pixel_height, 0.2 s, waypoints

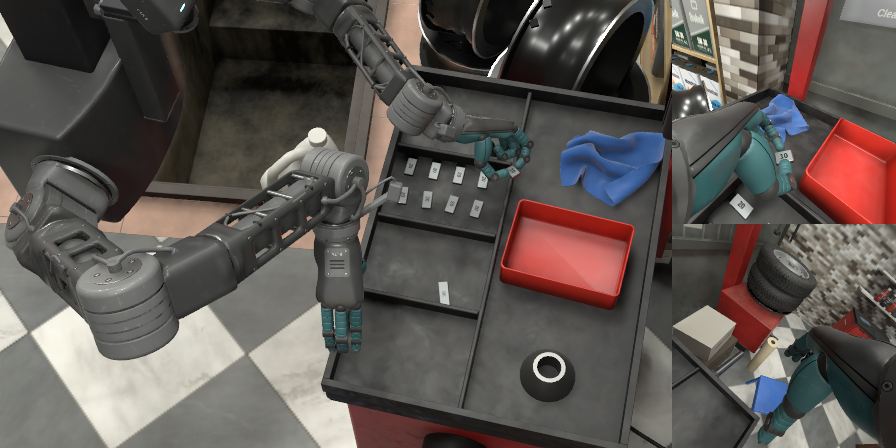R -102 1471 676, 0 100 0, -4 0 -100, 96, tips 15 -12 123, 21 106 124, 4 106 125, -13 107 122. L 164 1668 1010, 38 75 -54, -82 0 -57, 6, tips 18 -32 106, 18 -61 108, 7 -44 66, -10 -42 59. Base. Camera 1755, -7 87 48, 100 9 0

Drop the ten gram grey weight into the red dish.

R352307284500500500500 L528198087504516503494t500497498i501506498m500500499r500499498 B500500500
